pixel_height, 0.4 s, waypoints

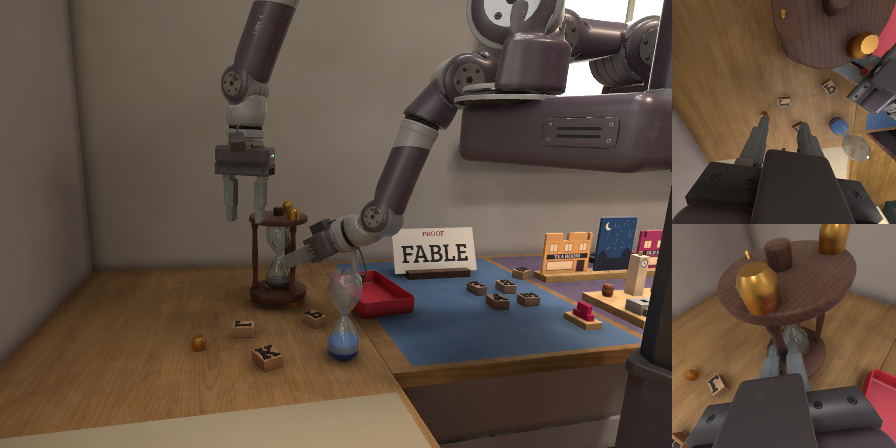R -82 259 857, -77 50 41, 47 0 88, 12. L -159 146 755, -1 100 0, 99 1 -12, 42. Base. Camera 365, 1 21 98, 100 -3 0

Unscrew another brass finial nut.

R292259105500500499488 L268184269499604500500 B500500500
